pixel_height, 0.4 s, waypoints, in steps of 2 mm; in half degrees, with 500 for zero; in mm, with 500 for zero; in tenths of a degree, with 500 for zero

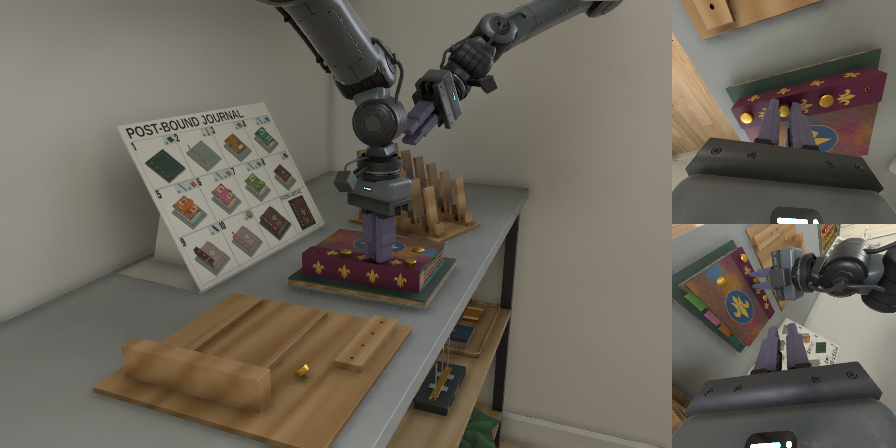R 129 160 1057, -59 54 -59, -35 -84 -41, 13. L 66 327 913, 0 100 0, -66 0 75, 16. Base. Camera 1220, 0 29 96, 100 1 0

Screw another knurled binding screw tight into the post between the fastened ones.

R409132530 L377250446500610500494 B500500500
